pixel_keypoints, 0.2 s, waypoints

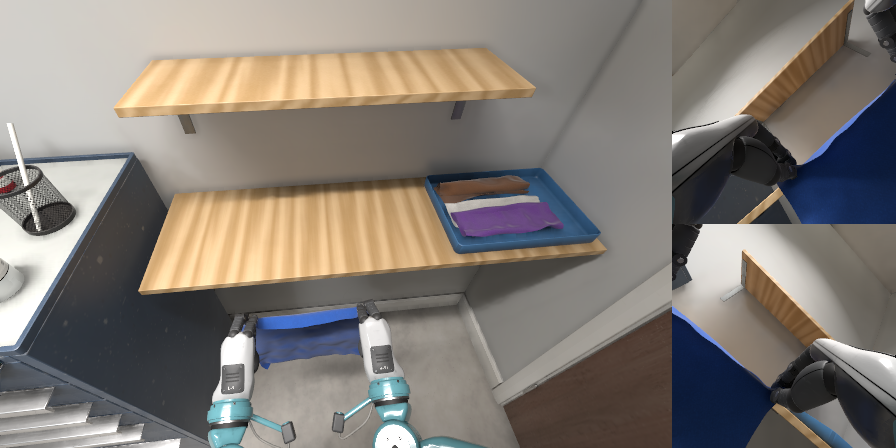R 53 167 593, -9 -30 95, -5 -95 -30, 0, tips 15 39 125, 21 49 125, 7 46 125. L -159 187 574, -9 -30 95, 5 95 30, 0, tips 14 -40 125, 20 -50 126, 5 -47 126. Base. Camera 562, 0 -67 -74

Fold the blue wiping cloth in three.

R539690500t503525490i499483492m498492495 L401719500416652500415639500t504474489i499517492m500509495 B500500500
